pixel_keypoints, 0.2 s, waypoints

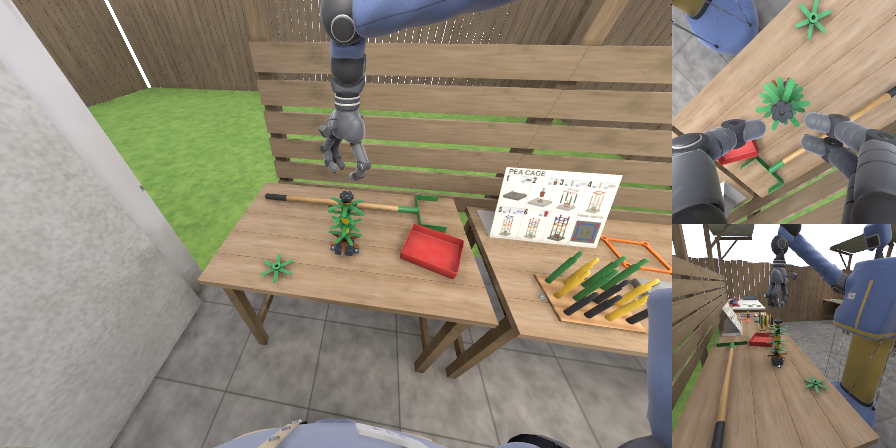R 27 -149 657, 0 73 68, -63 -53 57, 44, tips 0 -34 164, 15 33 162, -15 33 162. Base. Head 1 43. Camera 688, 0 -73 -69

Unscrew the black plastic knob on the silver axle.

R510369516516437508502421519t500495499i500504501m500504501 B500500500 E499500
